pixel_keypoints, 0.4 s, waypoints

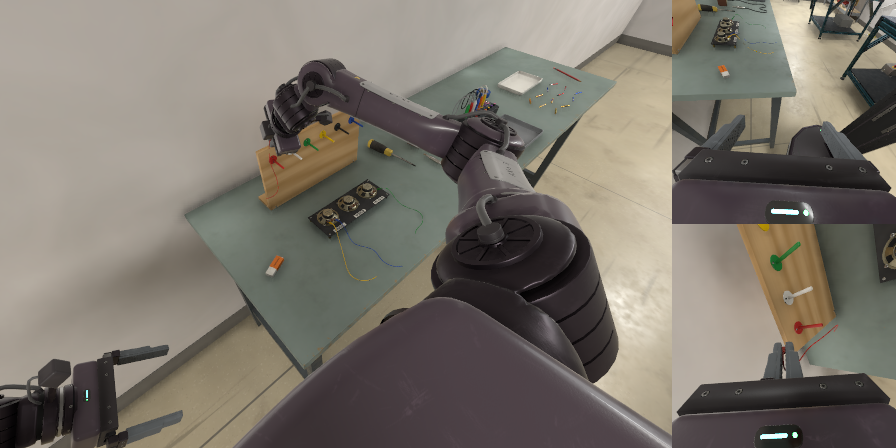R -156 -208 767, -39 5 92, 27 96 6, 5. L -286 267 517, 73 6 68, 51 63 -59, 110. Camera 711, 0 -65 -76

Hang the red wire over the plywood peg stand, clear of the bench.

R452348541440367535441377535 L238772499338792499324685499
